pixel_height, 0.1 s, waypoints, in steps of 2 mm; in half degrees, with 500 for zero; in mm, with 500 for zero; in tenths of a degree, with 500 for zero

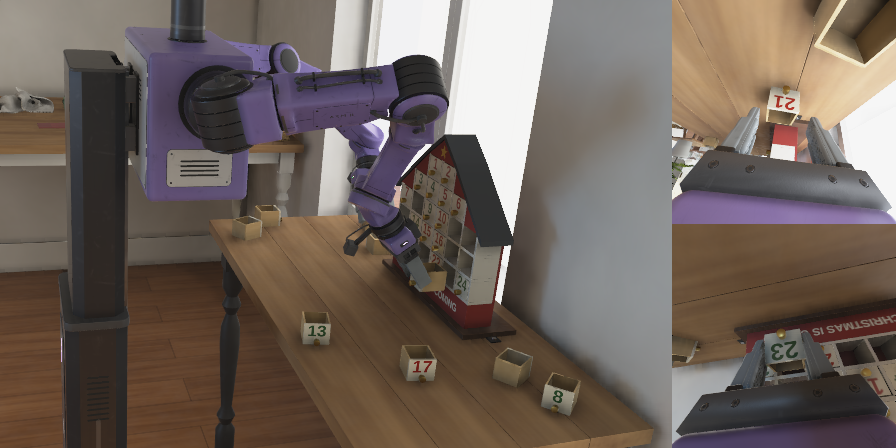R 221 628 1532, 53 82 20, -34 0 94, 49. L 161 651 1945, 19 82 -54, 95 -1 31, 66. Base. Camera 1505, 3 33 94, 100 -9 0

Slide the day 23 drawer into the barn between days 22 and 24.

R418273439500499500490 L375216427 B500500500
